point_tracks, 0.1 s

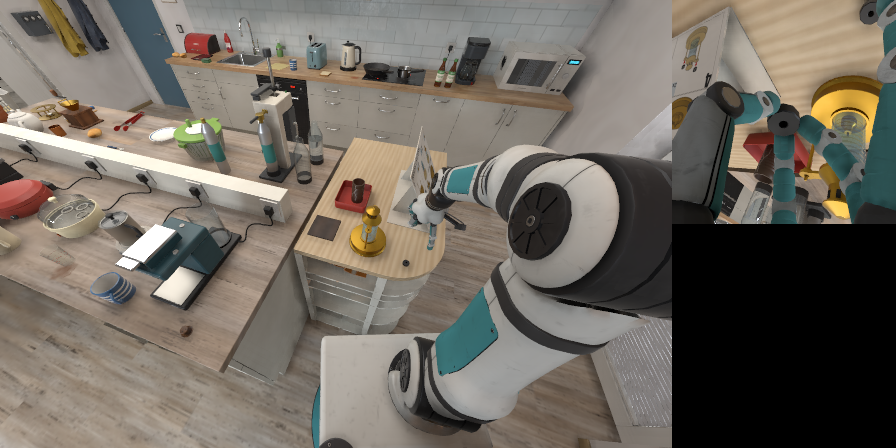R 293 -13 778, 6 33 94, -99 -9 10, 22, tips 0 -19 147, 94 -31 143, 11 15 147, -11 16 147, -95 -31 143. Base. Camera 777, 0 -65 -76
0: (431.0, 205.2, 0.665)
1: (425.5, 219.8, 0.776)
2: (413.0, 218.8, 0.780)
3: (0.000, -0.019, 0.147)
4: (0.094, -0.031, 0.143)
5: (0.011, 0.015, 0.147)
6: (-0.011, 0.016, 0.147)
7: (-0.095, -0.031, 0.143)
base: (0.000, 0.000, 0.000)

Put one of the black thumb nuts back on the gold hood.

0: (420.9, 197.8, 0.642)
1: (414.2, 211.6, 0.756)
2: (405.9, 211.1, 0.758)
3: (0.000, -0.013, 0.144)
5: (0.009, 0.012, 0.145)
6: (-0.007, 0.012, 0.144)
